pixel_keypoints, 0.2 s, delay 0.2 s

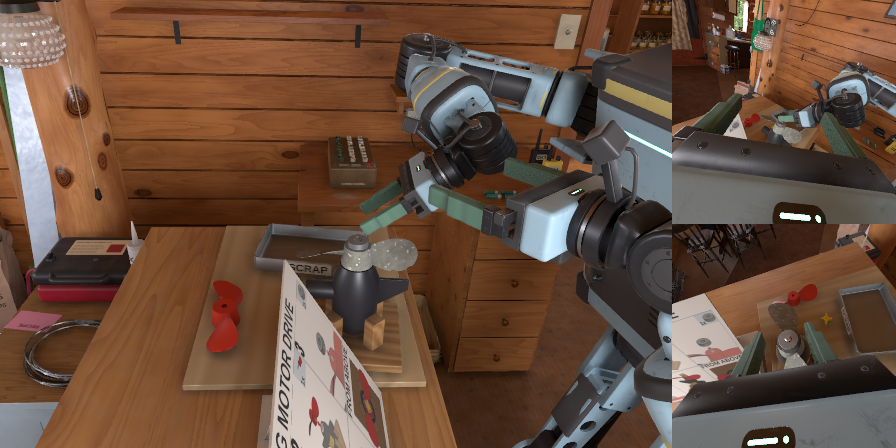R 52 -13 818, -81 50 32, 4 -49 87, 56. L 154 -45 551, -59 -35 73, 81 -29 51, 110. Camera 658, 3 -87 -49

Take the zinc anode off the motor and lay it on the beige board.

R587456522524533522523497521 L746495500
